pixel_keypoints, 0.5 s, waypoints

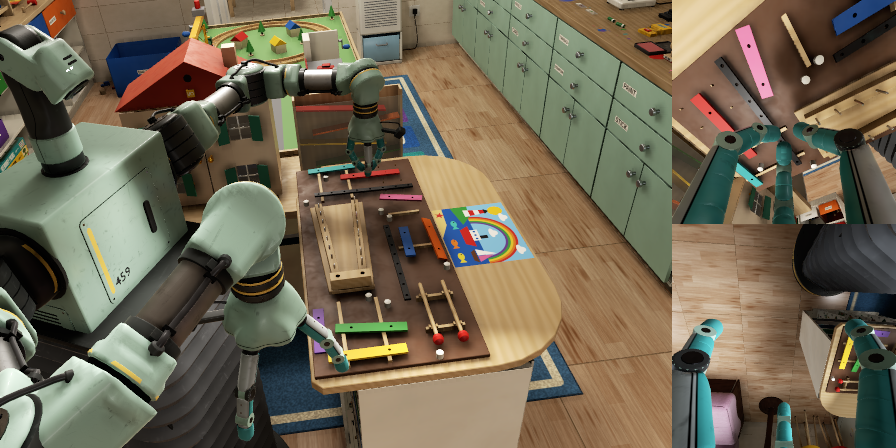R -74 188 713, 7 81 59, 35 -57 74, 142, tips 0 -82 147, 71 41 147, -71 41 147. L 79 -144 1460, 6 81 58, 6 58 -81, 15, tips 0 20 145, 11 -7 144, -11 -7 144. Base. Camera 863, -7 -81 -59

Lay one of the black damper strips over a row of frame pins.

R426619500410803500466654500 L525373553527439549525427552t500500502i506497503m494497503 B500500500
